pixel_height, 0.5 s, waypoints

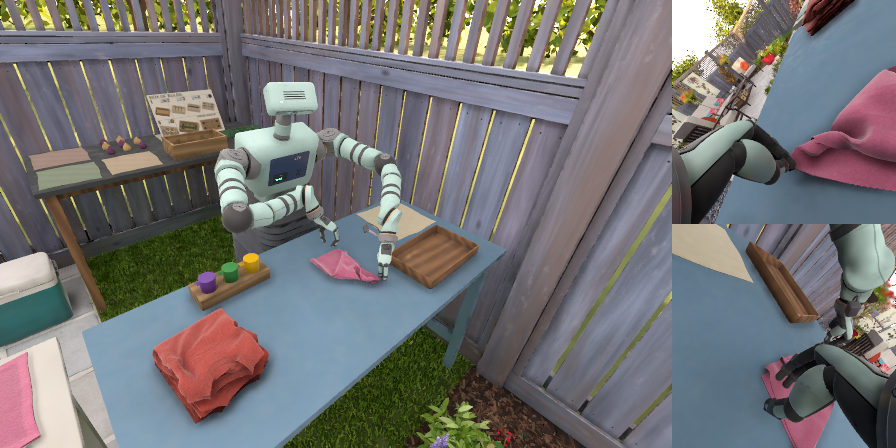R 5 734 1043, 0 100 0, 90 0 -44, 25, tips 12 20 104, 18 58 105, 3 58 105. L 186 744 867, 0 100 -3, 8 3 100, 0, tips 9 -45 100, 15 -40 103, 2 -46 106. Base. Camera 775, 2 53 85, 100 -4 0

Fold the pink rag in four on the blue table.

R327242029500518500501t499500500i500500500m500500500 L380275032t506489494i501509495m502509495 B500500500
